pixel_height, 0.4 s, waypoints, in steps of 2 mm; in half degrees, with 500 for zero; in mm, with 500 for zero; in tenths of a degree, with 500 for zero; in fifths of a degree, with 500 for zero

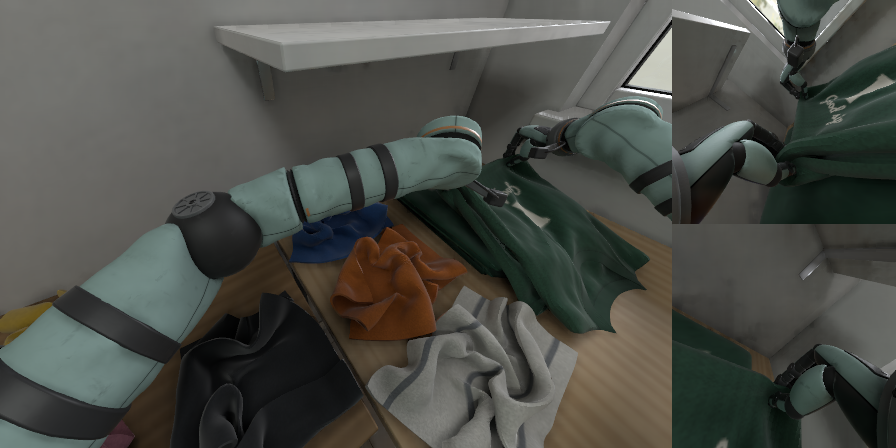R 416 263 500, 0 93 36, 2 -36 93, 2, tips 11 28 104, 18 40 105, 3 44 108. L 233 264 387, 20 93 30, -51 36 -78, 1, tips 12 -37 103, 17 -51 105, 5 -51 104. Base. Head 0 26. Camera 1217, 0 69 72, 100 0 0

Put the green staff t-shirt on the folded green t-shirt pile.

R476155466510502500498t507538479i496474483m502482489 L420178466507495496499t506468478i499523489m500509496 B500500500
